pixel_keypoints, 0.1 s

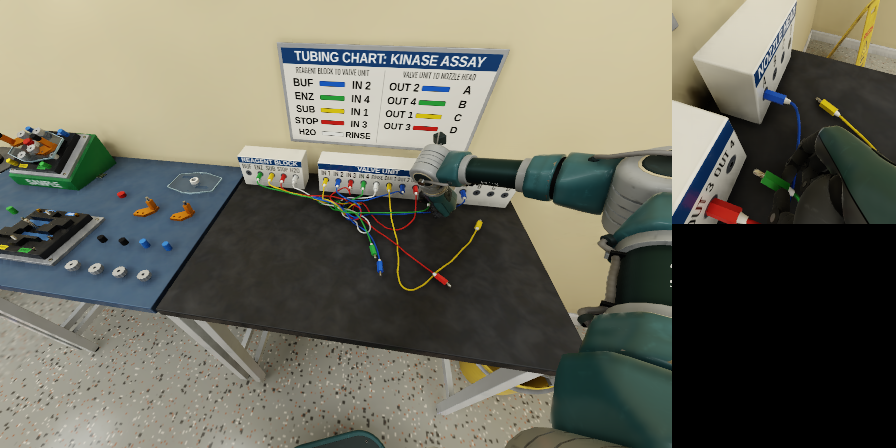R 271 -56 733, -18 24 95, 94 33 10, 1, tips 18 35 106, 18 57 108, 7 45 63, -10 43 55, -22 42 50. Base. Head -12 46. Camera 526, 0 -69 -72

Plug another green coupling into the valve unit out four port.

R615448500588470501592471500t500510495i502490494m500500499r499501499l501500501 B500500500
